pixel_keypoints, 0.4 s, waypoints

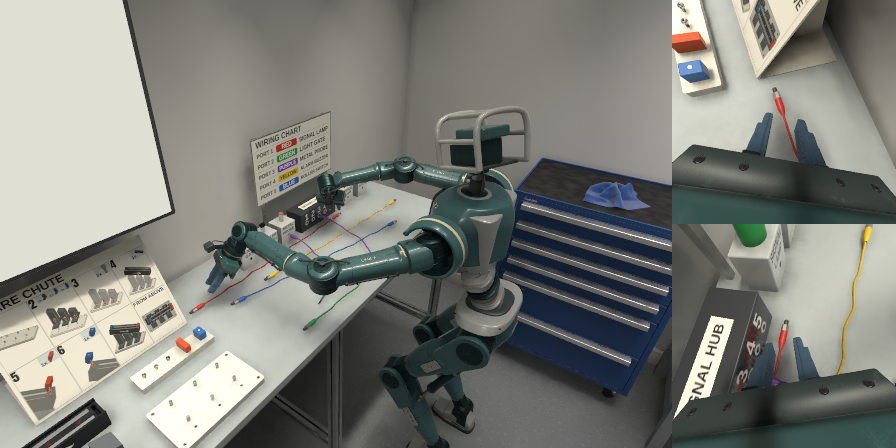R -5 -73 1752, 15 37 92, 97 12 -21, 27. L -392 192 1309, -55 80 22, -40 -48 78, 32. Base. Camera 1774, 0 -86 -52

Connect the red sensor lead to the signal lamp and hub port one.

R493454502492472502503475501 L390548494370586492372601493 B500500500
